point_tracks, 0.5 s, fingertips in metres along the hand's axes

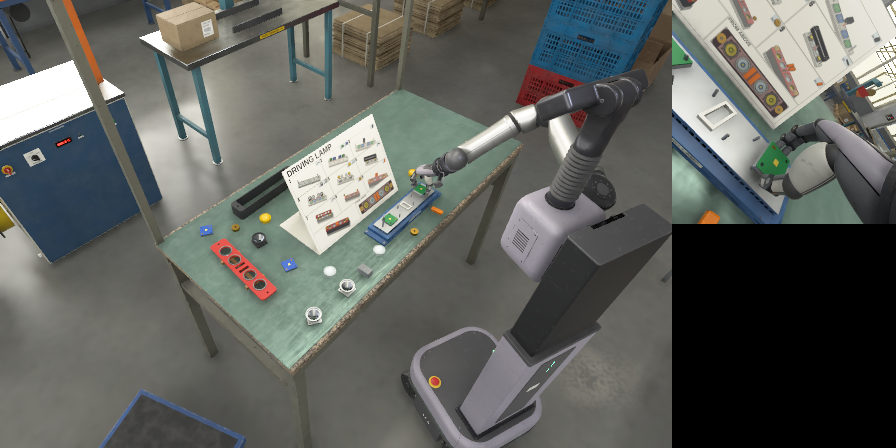R 300 -128 1560, -1 67 74, -74 -50 45, 34, tips 12 13 104, 20 60 105, 5 60 105, -8 36 47. Base. Camera 1915, 1 -68 -74
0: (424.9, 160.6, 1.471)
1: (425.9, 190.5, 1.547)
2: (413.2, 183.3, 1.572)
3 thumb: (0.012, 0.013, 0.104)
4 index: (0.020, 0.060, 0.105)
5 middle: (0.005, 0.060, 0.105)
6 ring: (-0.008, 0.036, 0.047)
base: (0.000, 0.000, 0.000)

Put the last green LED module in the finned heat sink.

0: (424.6, 162.5, 1.477)
1: (423.9, 191.2, 1.557)
2: (414.7, 186.0, 1.574)
3 thumb: (0.014, 0.038, 0.098)
4 index: (0.019, 0.048, 0.102)
5 middle: (0.004, 0.049, 0.101)
6 ring: (-0.008, 0.035, 0.048)
